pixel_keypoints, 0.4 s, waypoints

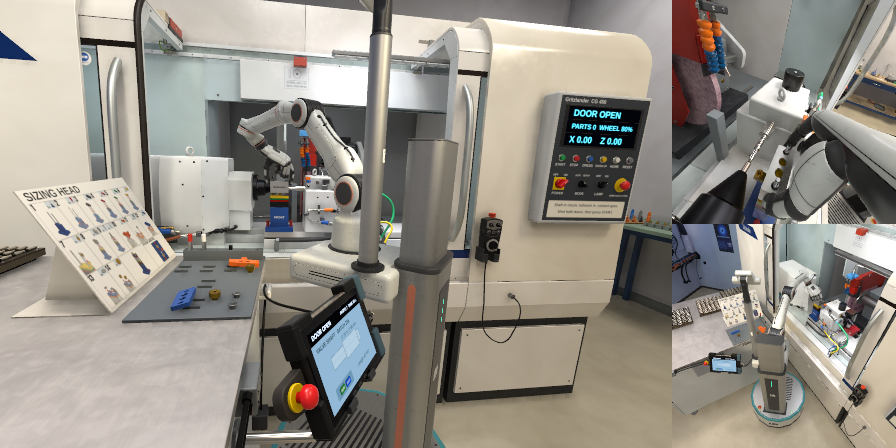R -279 -211 1608, -8 86 51, 99 1 15, 56, tips 22 13 177, 22 118 178, 9 64 89, -14 61 80, -31 60 72. Base. Camera 1273, 4 -98 -20

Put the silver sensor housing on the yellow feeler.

R443404502437439502449439500t503534496i502469496m500500500r500500500l501500500 B500500499
